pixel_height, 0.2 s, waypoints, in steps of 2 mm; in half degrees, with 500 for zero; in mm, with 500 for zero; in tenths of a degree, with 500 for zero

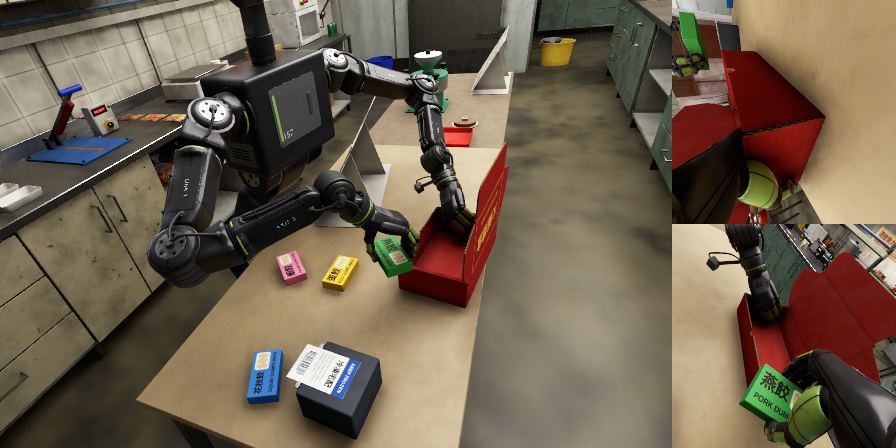R 43 544 668, 1 100 -1, 95 0 30, 53, tips 15 12 124, 21 80 125, 4 80 125, -13 80 122, -27 80 109. L 285 649 849, 69 66 -30, 50 -13 86, 8, tips 15 -35 124, 21 -57 125, 4 -59 125, -13 -55 121, -28 -56 109. Base. Camera 1455, -8 56 82, 99 14 0

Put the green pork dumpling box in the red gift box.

R400247456500518500485t501521497i500489499m500494499r500497500l500500500 L473230401499500497492t500493498i500503499m500501500r501500500l500500500 B500500500
